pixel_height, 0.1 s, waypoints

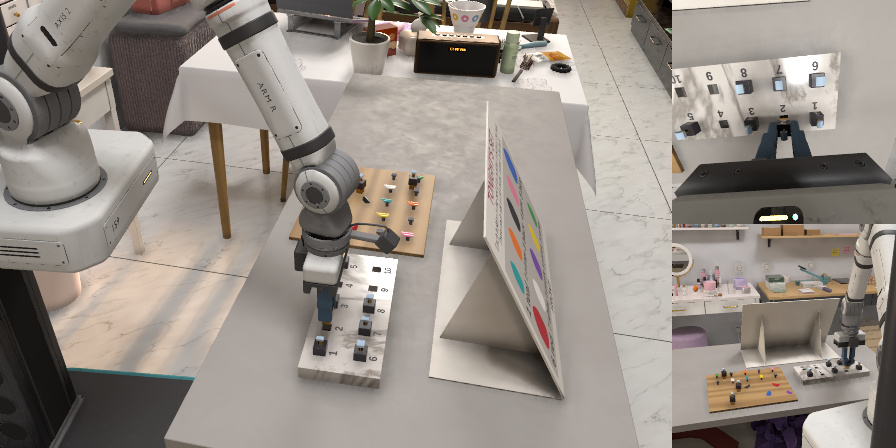R -5 635 687, 0 100 0, -17 0 -98, 18. Base. Camera 699, 1 57 82, 100 -1 0

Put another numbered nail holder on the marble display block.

R326307065500500500496 B500500500
